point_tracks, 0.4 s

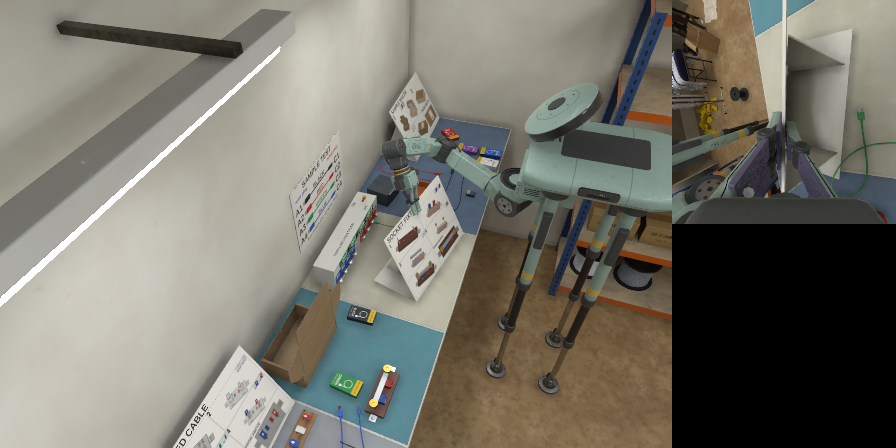R 300 -55 1822, 35 90 27, -67 4 74, 3. Base. Camera 1517, -8 -71 -70
0: (403.8, 179.6, 1.789)
1: (415.9, 208.3, 1.813)
2: (411.2, 208.7, 1.830)
base: (0.000, 0.000, 0.000)

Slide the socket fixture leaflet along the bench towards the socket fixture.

0: (409.9, 190.7, 1.740)
1: (424.1, 218.8, 1.768)
2: (419.5, 219.5, 1.782)
